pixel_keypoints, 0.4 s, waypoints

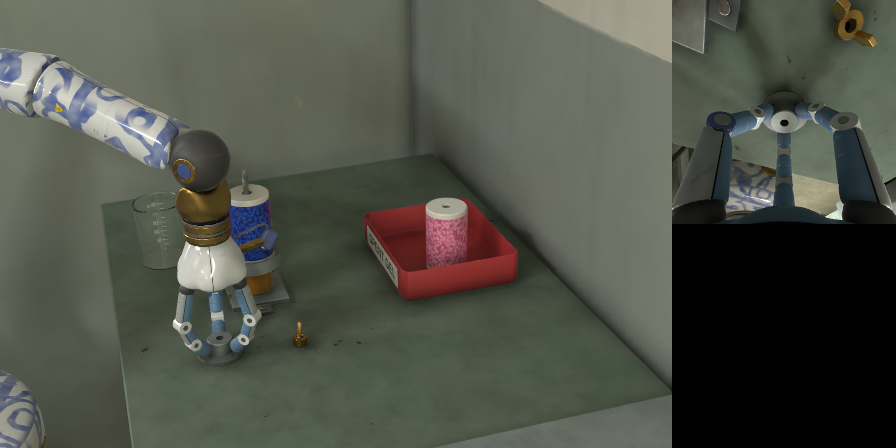R -153 149 1269, 4 90 44, 15 43 -89, 30, tips 0 -23 147, 20 12 147, -20 12 147. Camera 706, -5 -90 -44

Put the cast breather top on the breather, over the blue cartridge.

R373536496382647490383667503t500511495i487492494m511494493
